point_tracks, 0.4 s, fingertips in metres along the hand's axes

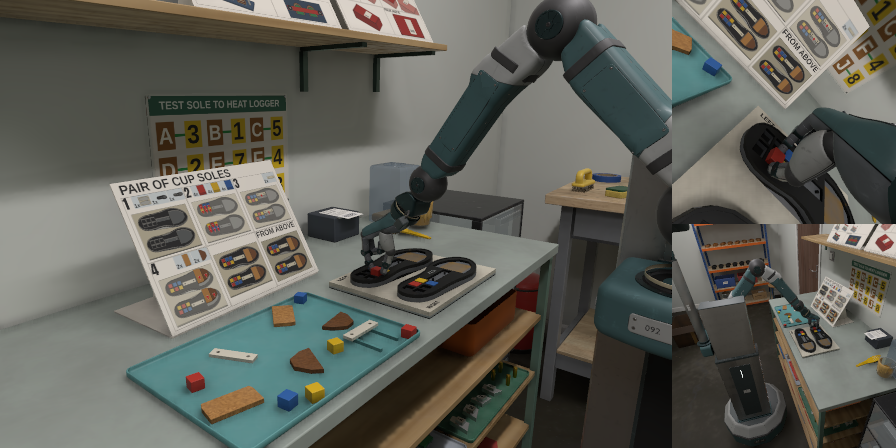R 94 98 1118, 3 95 32, -77 -18 62, 7, tips 15 31 124, 15 62 125, 7 44 63. Base. Camera 422, 0 -97 -25
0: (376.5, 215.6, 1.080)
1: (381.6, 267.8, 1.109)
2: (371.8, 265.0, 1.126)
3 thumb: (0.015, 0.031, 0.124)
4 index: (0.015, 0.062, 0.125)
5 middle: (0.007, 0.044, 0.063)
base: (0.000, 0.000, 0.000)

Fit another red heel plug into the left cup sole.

0: (376.7, 210.8, 1.076)
1: (383.1, 263.7, 1.104)
2: (370.6, 260.2, 1.125)
3 thumb: (0.015, 0.026, 0.123)
4 index: (0.015, 0.068, 0.125)
